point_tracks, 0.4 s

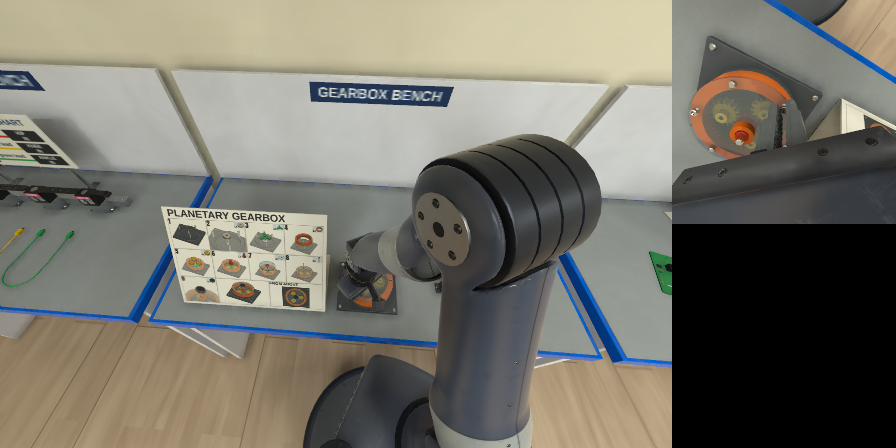R 59 192 701, 0 60 80, -77 51 -38, 8. Base. Camera 752, 0 -61 -80
0: (360.2, 274.0, 0.604)
1: (360.4, 290.1, 0.706)
2: (352.9, 296.3, 0.695)
base: (0.000, 0.000, 0.000)

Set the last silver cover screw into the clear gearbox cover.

0: (360.0, 274.3, 0.605)
1: (360.2, 294.1, 0.701)
2: (352.8, 292.9, 0.703)
